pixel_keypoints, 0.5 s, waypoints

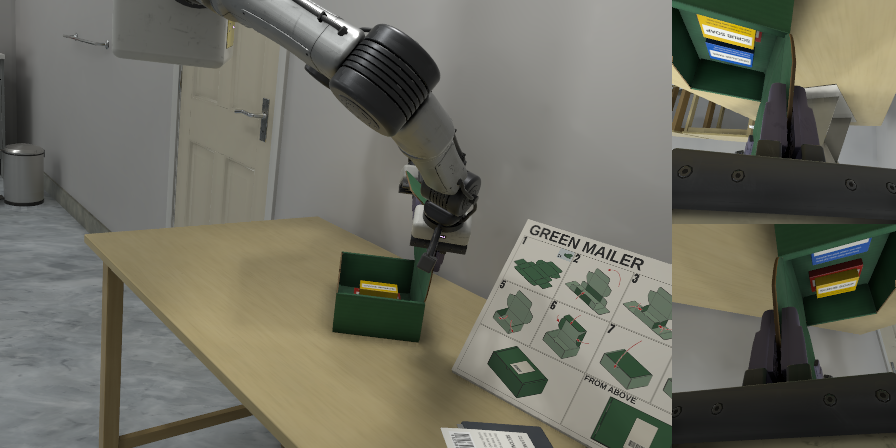R 173 62 1198, -5 70 71, -98 -16 8, 2. L 187 -23 1504, -10 96 -25, 99 12 8, 2. Base. Camera 542, 11 -96 -27

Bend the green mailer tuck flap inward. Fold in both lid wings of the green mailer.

R579471512589549502581545507 L566406492576483498570484495 B500500500
